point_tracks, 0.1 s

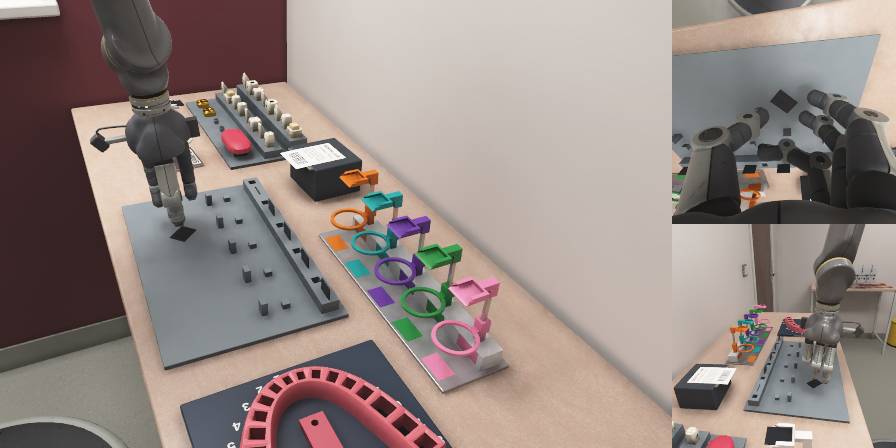R -282 -36 981, 5 83 56, -29 -53 80, 41, tips 0 -33 176, 30 39 178, 0 31 178, -30 -21 141. Base. Camera 1463, 4 -83 -56
0: (159.2, 140.5, 0.913)
1: (175.5, 211.4, 0.956)
2: (173.5, 194.3, 1.005)
3: (0.000, -0.033, 0.176)
4: (0.030, 0.039, 0.178)
5: (0.000, 0.031, 0.178)
6: (-0.030, -0.021, 0.141)
base: (0.000, 0.000, 0.000)

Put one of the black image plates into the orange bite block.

0: (161.0, 140.5, 0.911)
1: (178.8, 211.0, 0.956)
2: (171.3, 194.8, 1.001)
5: (0.000, 0.032, 0.178)
